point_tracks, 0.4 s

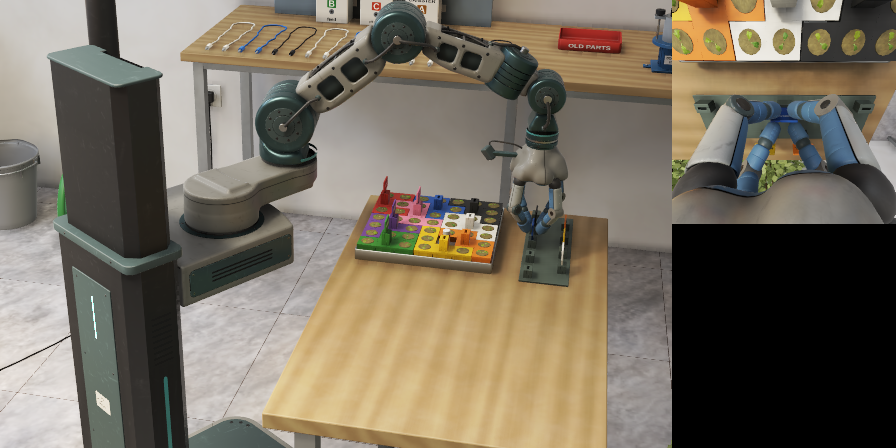R 381 -4 2062, 0 90 43, 85 -22 48, 20, tips 0 -18 157, 19 0 157, 0 21 157, -20 0 157. Base. Camera 1740, 1 -90 -43
0: (538.4, 162.8, 2.011)
1: (525.2, 223.1, 2.052)
2: (540.9, 218.5, 2.072)
3: (0.000, -0.018, 0.157)
4: (0.019, 0.000, 0.157)
5: (0.000, 0.021, 0.157)
6: (-0.020, 0.000, 0.157)
base: (0.000, 0.000, 0.000)

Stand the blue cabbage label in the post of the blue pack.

0: (538.3, 165.7, 2.013)
1: (527.8, 225.1, 2.058)
2: (538.2, 222.0, 2.071)
3: (0.000, -0.010, 0.158)
4: (0.011, 0.000, 0.158)
5: (0.000, 0.014, 0.157)
6: (-0.012, 0.000, 0.157)
